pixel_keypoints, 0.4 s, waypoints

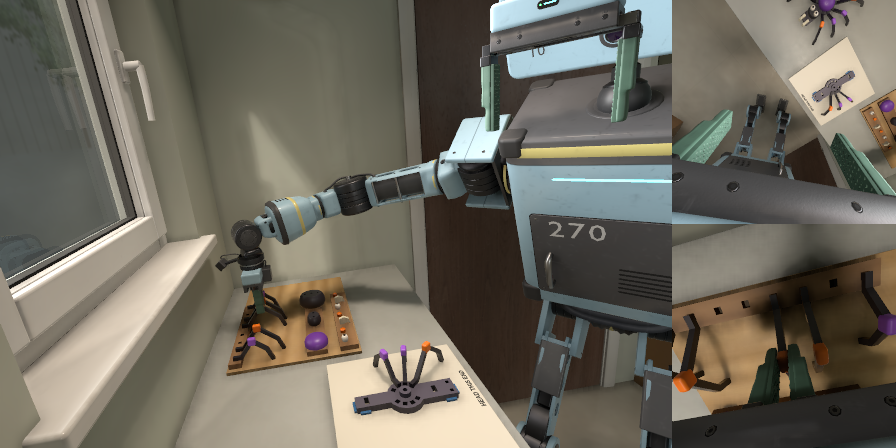R -205 227 969, 12 95 27, -11 -26 96, 11. L 234 -119 389, 12 96 27, -73 -10 67, 110. Base. Camera 1290, -12 -96 -27

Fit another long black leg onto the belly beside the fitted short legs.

R414534481422599485423594478 L716154499651346500786328500
